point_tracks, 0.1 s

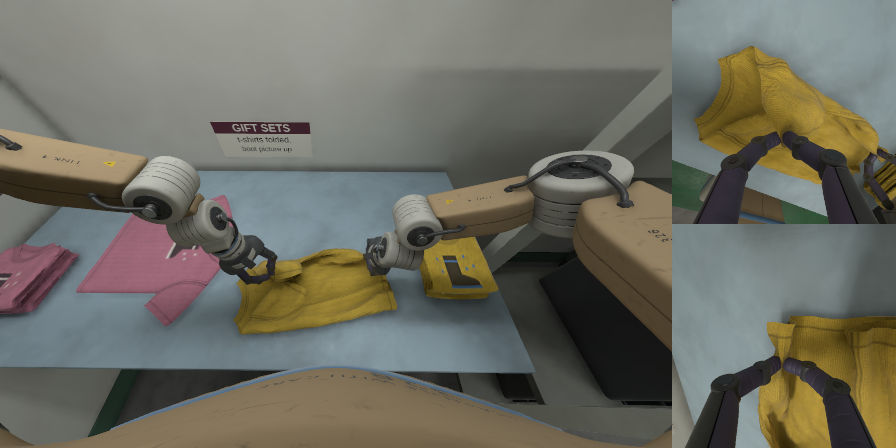R 95 100 650, -11 21 97, 6 98 -21, 0, tips 0 -10 144, 0 6 143. L -169 122 557, 22 52 82, 70 -67 24, 0, tips 0 6 147, 0 -10 148. Base. Head 0 52. Camera 624, 0 -61 -79
0: (380.4, 254.5, 0.534)
1: (367.4, 254.1, 0.653)
2: (368.0, 261.0, 0.648)
3: (0.000, -0.010, 0.144)
4: (0.000, 0.006, 0.143)
10: (239.3, 252.1, 0.459)
11: (270.0, 269.3, 0.560)
12: (263.8, 275.1, 0.555)
13: (0.000, 0.006, 0.147)
14: (0.000, -0.010, 0.148)
base: (0.000, 0.000, 0.000)
head: (0.001, 0.908)

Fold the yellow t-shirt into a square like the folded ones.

0: (381.2, 260.6, 0.531)
1: (367.7, 256.5, 0.651)
2: (368.2, 263.5, 0.648)
3: (0.000, 0.011, 0.133)
4: (0.000, -0.021, 0.127)
10: (238.2, 264.0, 0.458)
11: (269.4, 278.9, 0.559)
12: (263.0, 284.6, 0.555)
13: (0.000, -0.022, 0.129)
14: (0.000, 0.031, 0.121)
